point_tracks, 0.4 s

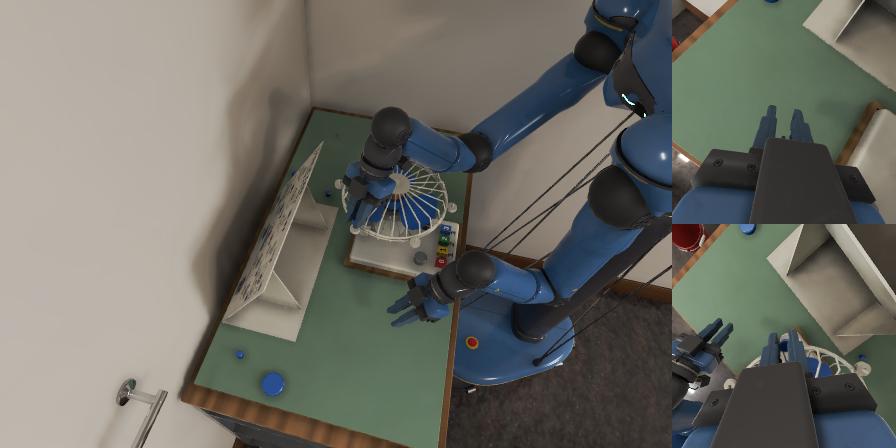R 42 -12 893, -27 74 61, -71 -58 40, 15. L 140 213 947, -63 55 55, -21 -80 56, 23. Base. Camera 1806, 0 -57 -82
0: (371.9, 172.5, 0.820)
1: (360.1, 222.4, 0.887)
2: (348.3, 213.1, 0.900)
10: (435.3, 291.6, 0.880)
11: (392.8, 306.7, 0.958)
12: (398.3, 324.1, 0.935)
base: (0.000, 0.000, 0.000)

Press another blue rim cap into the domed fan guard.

0: (371.6, 174.0, 0.825)
1: (357.3, 221.4, 0.895)
2: (350.6, 216.1, 0.903)
10: (435.3, 291.6, 0.880)
11: (392.9, 306.8, 0.959)
12: (398.4, 324.1, 0.935)
